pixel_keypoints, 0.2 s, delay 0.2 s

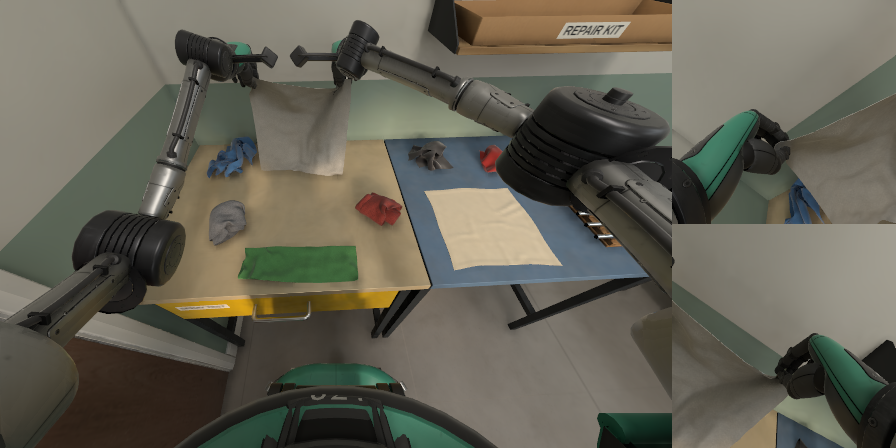R 9 -369 587, -3 13 99, -6 -99 13, 0, tips 15 49 120, 22 55 125, 4 55 125, -13 50 122, -28 52 109. L -215 -361 583, -3 14 99, 4 99 -13, 0, tips 15 -49 120, 21 -58 125, 4 -53 123, -12 -52 122, -28 -54 109. Base. Head 0 46. Camera 1300, 0 -61 -79

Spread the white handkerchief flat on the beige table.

R500224509499293507498283507t504517490i498485493m501492496 L393226510413296508413286508t503481490i499516494m500504498 B500500500
